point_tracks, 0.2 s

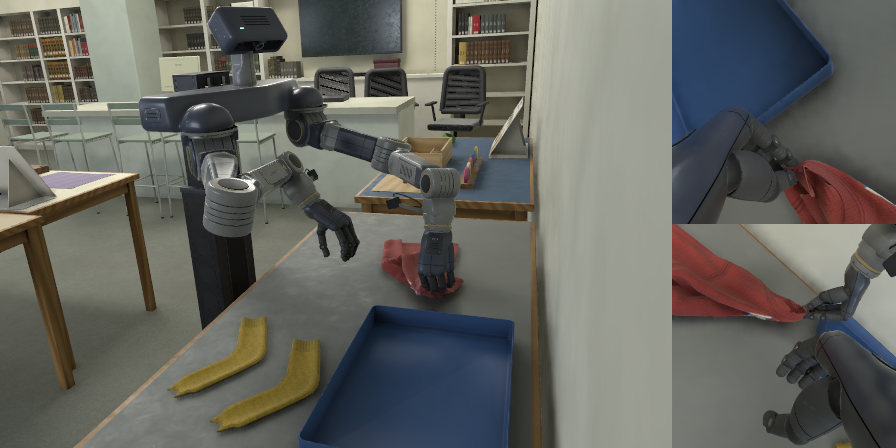R 3 69 1278, 5 95 32, 95 6 -32, 40, tips 15 20 125, 21 74 126, 4 74 125, -12 75 122, -28 76 109. L 216 138 1198, 18 71 68, 27 -70 66, 0, tips 14 -39 125, 21 -52 126, 2 -48 125, -13 -47 122, -28 -49 109. Base. Camera 599, -5 -94 -32
0: (333.7, 204.1, 1.239)
1: (324.8, 250.5, 1.287)
2: (348.1, 252.3, 1.268)
3: (0.015, 0.020, 0.125)
4: (0.021, 0.074, 0.126)
5: (0.004, 0.074, 0.125)
6: (-0.012, 0.075, 0.122)
7: (-0.028, 0.076, 0.109)
10: (426.3, 248.1, 1.116)
11: (430.5, 280.3, 1.204)
12: (429.1, 287.1, 1.191)
13: (0.014, -0.039, 0.125)
14: (0.021, -0.052, 0.126)
15: (0.002, -0.048, 0.125)
16: (-0.013, -0.047, 0.122)
17: (-0.028, -0.049, 0.109)
base: (0.000, 0.000, 0.000)

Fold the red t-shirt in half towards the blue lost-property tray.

0: (333.7, 204.1, 1.239)
1: (324.8, 250.5, 1.287)
2: (348.0, 252.3, 1.268)
4: (0.022, 0.073, 0.125)
5: (0.004, 0.075, 0.125)
7: (-0.028, 0.077, 0.109)
10: (425.3, 255.5, 1.110)
11: (429.9, 286.3, 1.200)
12: (428.6, 293.3, 1.187)
13: (0.020, -0.075, 0.107)
14: (0.019, -0.029, 0.115)
15: (0.005, -0.040, 0.120)
16: (-0.013, -0.048, 0.122)
